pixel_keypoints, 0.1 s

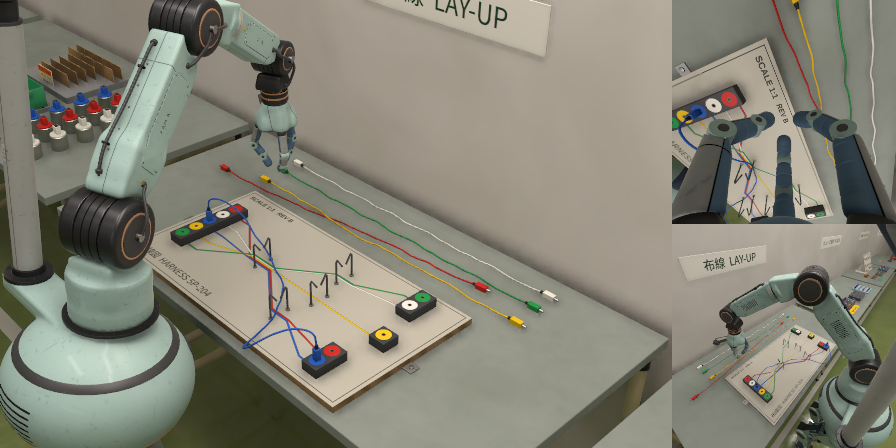R -131 -141 1986, 1 84 54, 99 8 -13, 26, tips 0 -21 147, 18 10 146, -18 10 146. Base. Camera 1044, -1 -85 -52

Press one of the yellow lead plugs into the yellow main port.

R440330528428395530449403526t500500500i499499500m500499500 B500500500
